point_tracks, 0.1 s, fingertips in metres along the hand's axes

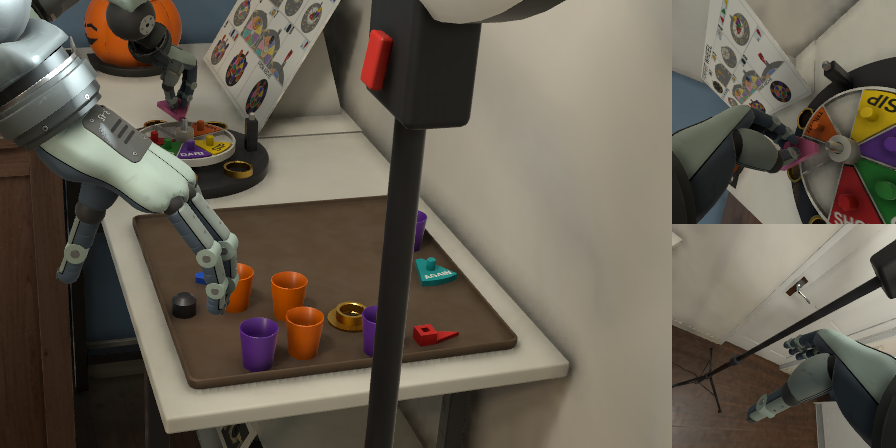R -122 34 708, -6 90 44, 99 10 -6, 81, tips 13 -10 103, 18 89 104, 3 90 105, -11 90 102. L -252 -194 1761, -11 81 58, -54 44 -72, 3, tips 13 -32 103, 20 -46 105, 5 -49 105, -8 -36 47. Base. Camera 707, 6 -90 -44
0: (141.6, 98.1, 0.655)
1: (67.0, 267.5, 0.711)
2: (221.8, 283.5, 0.705)
3 thumb: (0.013, -0.010, 0.103)
4 index: (0.018, 0.089, 0.104)
5 middle: (0.003, 0.090, 0.105)
6 ring: (-0.011, 0.090, 0.102)
10: (178.6, 32.1, 1.692)
11: (171.9, 103.3, 1.753)
12: (181.0, 98.2, 1.769)
13 thumb: (0.013, -0.032, 0.103)
14 index: (0.020, -0.046, 0.105)
15 middle: (0.005, -0.049, 0.105)
16 ring: (-0.008, -0.036, 0.047)
base: (0.000, 0.000, 0.000)

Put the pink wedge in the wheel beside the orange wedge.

0: (143.3, 98.6, 0.655)
1: (68.4, 267.9, 0.711)
2: (223.2, 284.0, 0.706)
10: (178.3, 40.9, 1.699)
11: (172.1, 111.1, 1.761)
12: (180.1, 106.5, 1.776)
13 thumb: (0.014, -0.044, 0.099)
14 index: (0.018, -0.040, 0.103)
15 middle: (0.004, -0.042, 0.102)
